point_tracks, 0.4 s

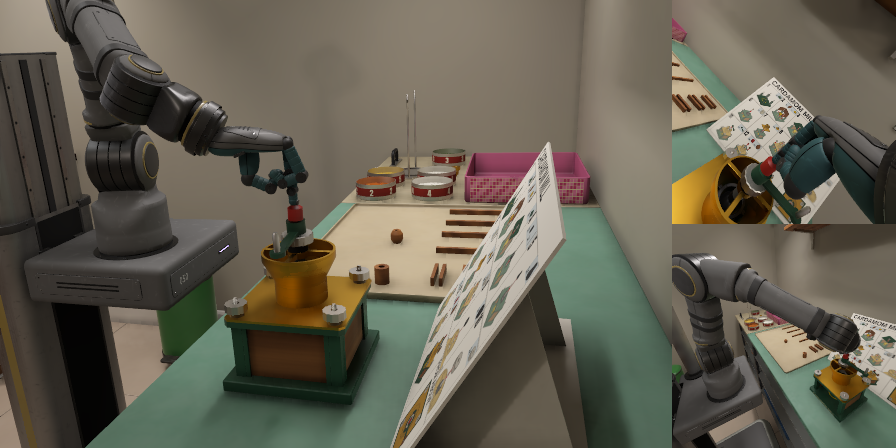R -56 -31 713, 39 86 32, 92 -34 -21, 0, tips 17 37 67, 14 41 105, 5 37 63. Base. Camera 1203, -6 -96 -29
0: (245.9, 106.7, 0.674)
1: (282.2, 200.4, 0.715)
2: (296.9, 194.7, 0.711)
3: (0.017, 0.037, 0.067)
4: (0.014, 0.041, 0.105)
5: (0.005, 0.037, 0.063)
base: (0.000, 0.000, 0.000)

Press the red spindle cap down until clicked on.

0: (246.4, 119.1, 0.679)
1: (282.2, 211.5, 0.720)
2: (296.8, 205.9, 0.715)
4: (0.014, 0.040, 0.105)
5: (0.005, 0.037, 0.062)
